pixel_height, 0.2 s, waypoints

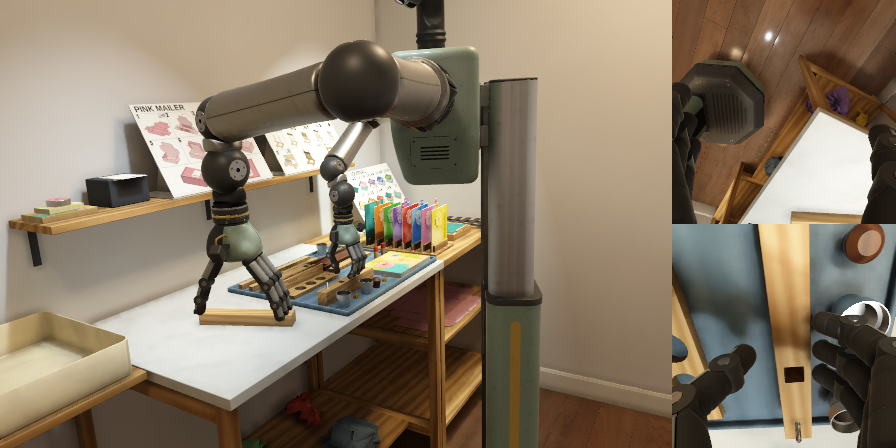R 2 487 1568, -1 100 0, 82 1 -57, 42, tips 0 -31 145, 23 29 147, 0 29 147, -23 29 147. L -179 322 864, 1 100 0, -98 1 19, 126, tips 0 76 145, 23 -74 147, 0 -74 147, -23 -74 147. Base. Camera 560, -1 21 98, 100 6 0

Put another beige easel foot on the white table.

R345274057500500500500t500500500i500500500m500500500r500499500 L240305238 B500500500
